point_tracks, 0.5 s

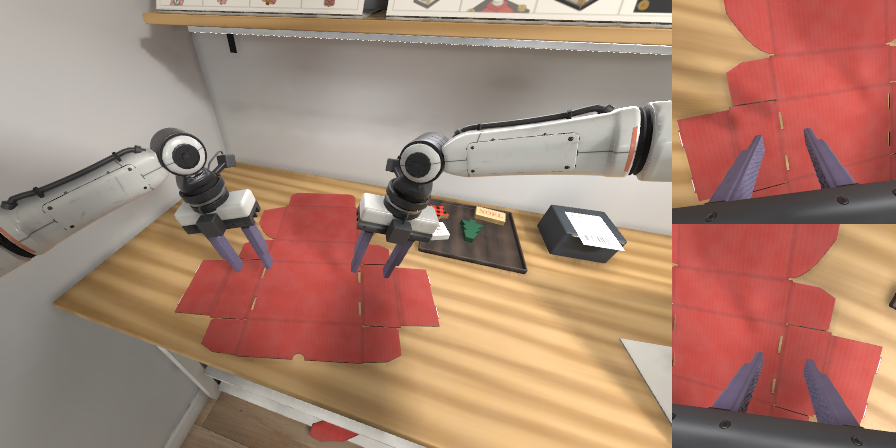R 73 90 552, -21 71 67, 98 19 11, 58. L -176 82 560, 21 73 65, 98 -13 -17, 58. Base. Head 0 42. Camera 492, 0 -74 -67
0: (390.7, 225.6, 0.472)
1: (351.9, 263.3, 0.547)
2: (388.3, 269.8, 0.556)
10: (223.6, 219.9, 0.481)
11: (268.6, 259.8, 0.553)
12: (234.5, 263.6, 0.567)
base: (0.000, 0.000, 0.000)
head: (0.000, 0.733)

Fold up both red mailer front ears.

0: (415.9, 290.3, 0.387)
1: (373.7, 327.3, 0.466)
2: (417.9, 331.2, 0.468)
10: (180.1, 281.1, 0.398)
11: (232.9, 320.6, 0.475)
12: (191.8, 320.9, 0.482)
head: (0.003, 0.731)
